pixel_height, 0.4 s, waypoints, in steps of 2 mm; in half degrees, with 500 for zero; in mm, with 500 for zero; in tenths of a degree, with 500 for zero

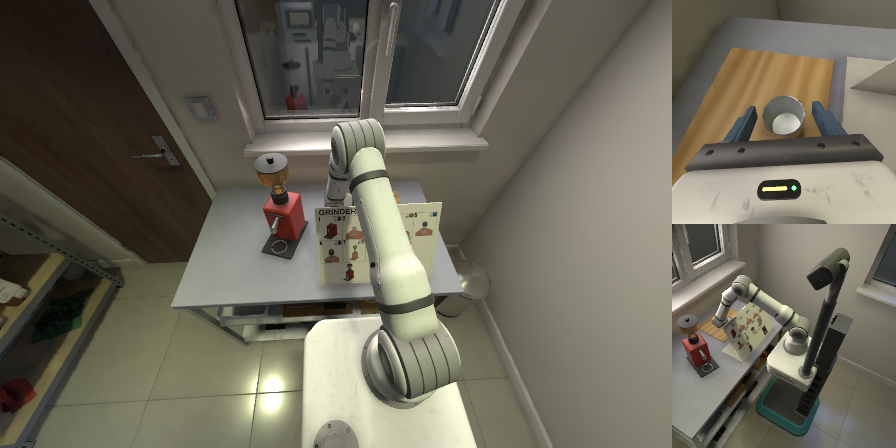R 152 731 643, 71 64 28, 35 1 -94, 80. Base. Camera 1600, 0 78 62, 100 0 0

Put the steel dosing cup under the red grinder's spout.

R370214426499500500468
